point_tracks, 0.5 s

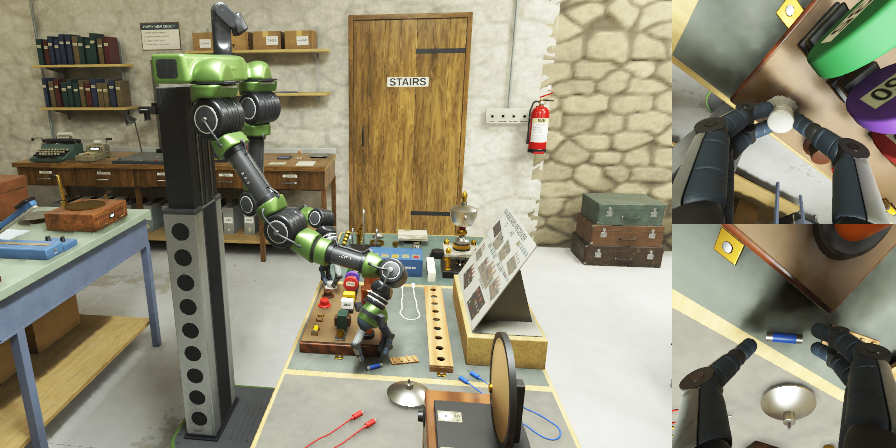R 101 361 1435, 2 96 29, 83 -17 53, 60, tips 0 -39 146, 12 38 147, -12 38 147. L -17 212 1865, -1 96 26, 54 23 -81, 18, tips 0 16 143, 12 -19 144, -12 -19 145. Base. Camera 801, -1 -96 -29
0: (371.5, 313.4, 1.401)
1: (359.8, 357.0, 1.414)
2: (382.5, 348.1, 1.456)
3: (0.000, -0.039, 0.146)
4: (0.012, 0.038, 0.147)
5: (-0.012, 0.038, 0.147)
10: (330.6, 250.1, 1.833)
11: (333.2, 283.3, 1.849)
12: (327.6, 280.0, 1.880)
13: (0.000, 0.016, 0.143)
14: (0.012, -0.019, 0.144)
15: (-0.012, -0.019, 0.145)
base: (0.000, 0.000, 0.000)

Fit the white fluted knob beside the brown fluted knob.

0: (372.0, 313.7, 1.400)
1: (360.2, 357.3, 1.414)
2: (382.9, 348.4, 1.456)
3: (0.000, -0.039, 0.145)
5: (-0.012, 0.037, 0.147)
10: (330.6, 253.0, 1.836)
11: (331.9, 285.4, 1.859)
12: (328.5, 283.3, 1.878)
13: (0.000, -0.008, 0.130)
14: (0.012, 0.002, 0.137)
15: (-0.012, 0.003, 0.136)
